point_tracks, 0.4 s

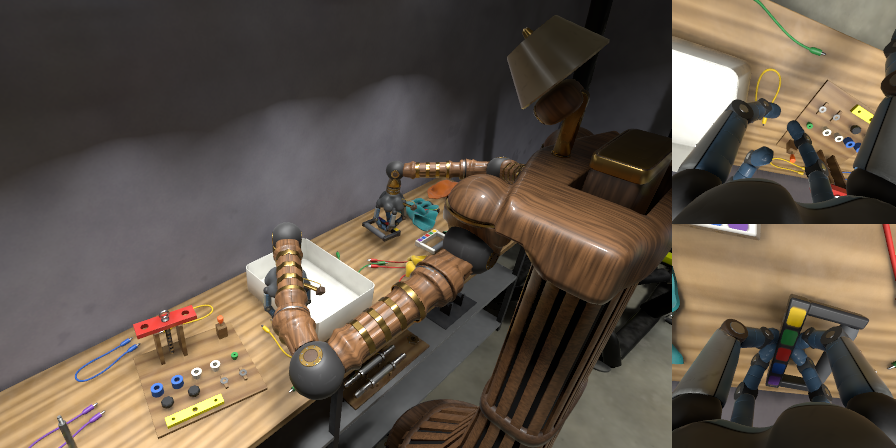R 237 11 2049, -5 84 55, -99 4 -15, 20, tips 0 -20 175, 18 11 174, 4 19 174, -14 -12 171. L -145 273 1357, -5 84 54, 30 53 -79, 162, tips 0 147 155, 20 0 178, 0 -34 132, -20 0 179. Base. Camera 1170, 5 -84 -54
0: (390.3, 202.7, 1.984)
1: (391.6, 225.3, 2.052)
2: (382.9, 225.7, 2.046)
3: (0.000, -0.020, 0.175)
4: (0.018, 0.011, 0.174)
5: (0.004, 0.019, 0.174)
6: (-0.014, -0.012, 0.171)
10: (286.3, 283.3, 1.292)
11: (293.5, 336.0, 1.285)
12: (280.4, 294.2, 1.429)
13: (0.000, 0.147, 0.155)
14: (0.020, 0.000, 0.178)
15: (0.000, -0.034, 0.132)
16: (-0.020, 0.000, 0.179)
base: (0.000, 0.000, 0.000)

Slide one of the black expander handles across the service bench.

0: (384.6, 201.9, 1.992)
1: (384.2, 225.5, 2.053)
2: (379.1, 224.0, 2.061)
3: (0.001, 0.004, 0.159)
4: (-0.013, -0.020, 0.149)
5: (-0.005, -0.013, 0.151)
6: (0.008, 0.020, 0.154)
10: (286.3, 283.3, 1.292)
11: (293.5, 336.1, 1.285)
12: (280.4, 294.2, 1.429)
13: (0.000, 0.148, 0.154)
14: (0.020, 0.000, 0.179)
